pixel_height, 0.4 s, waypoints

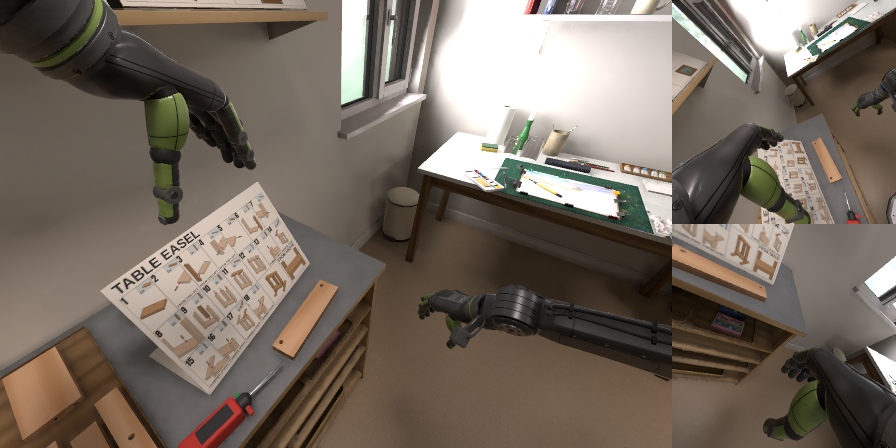R 238 588 356, 0 100 1, -48 -1 88, 69, tips 15 5 124, 21 89 125, 4 89 125, -13 90 122, -27 91 108. L -132 142 258, 0 100 1, -36 1 -93, 96, tips 15 12 123, 21 -106 124, 4 -106 125, -13 -107 122, -28 -104 102. Base. Head -13 38. Camera 637, 0 61 79, 100 0 0

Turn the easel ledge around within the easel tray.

R436327049500500500501t500499500i500500500m500500500r500501500l500499500 L126257403499508501500 B500500500
